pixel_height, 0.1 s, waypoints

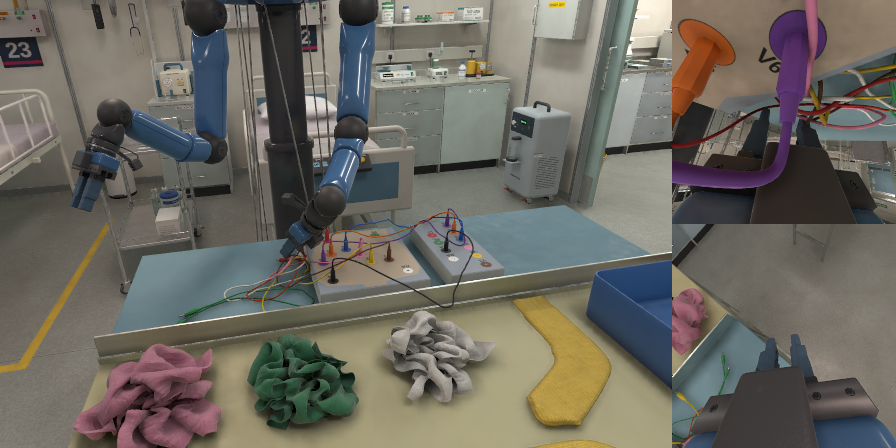R -595 375 952, -30 80 -52, -86 0 50, 21. L -139 571 1073, -50 77 41, -63 0 -78, 40. Base. Camera 630, -1 42 91, 100 3 0

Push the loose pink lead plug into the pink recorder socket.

R081203254 L291248059500500500501 B500500500
